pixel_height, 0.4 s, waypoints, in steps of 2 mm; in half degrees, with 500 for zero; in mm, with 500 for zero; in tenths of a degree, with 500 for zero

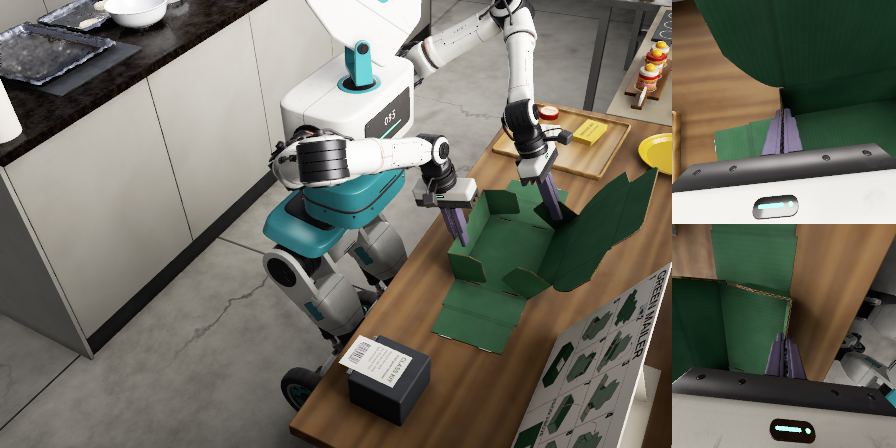R 209 994 1126, 29 96 0, -85 26 47, 3. L 439 994 1198, 36 90 -23, -50 -2 -87, 2. Base. Camera 1869, -5 63 77, 100 8 0

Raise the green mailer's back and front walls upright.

R463241435512503522497 L552211437491500479498 B500500500
